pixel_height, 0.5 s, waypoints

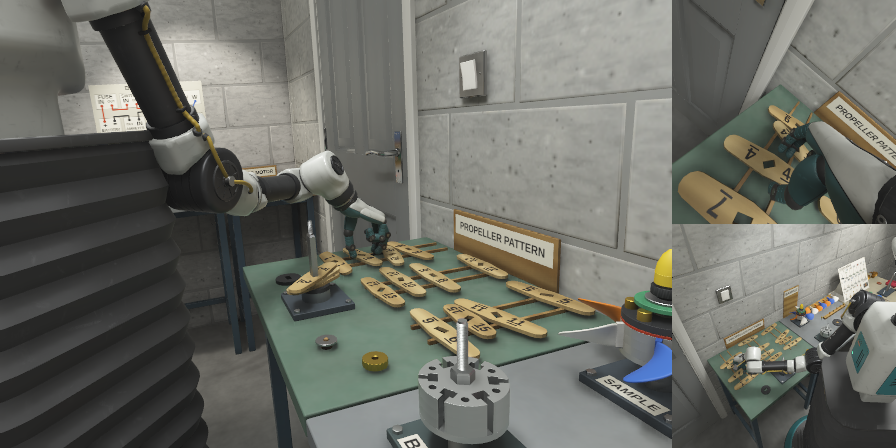R 46 294 986, -4 100 6, 89 1 45, 43, tips 15 18 124, 24 76 125, 6 76 125, -10 40 66, -22 39 59. Base. Camera 322, -2 22 97, 100 7 0

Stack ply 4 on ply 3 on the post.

R364254016500500500491t500505500i500495500m500496500r500500500l500500501 B500500500
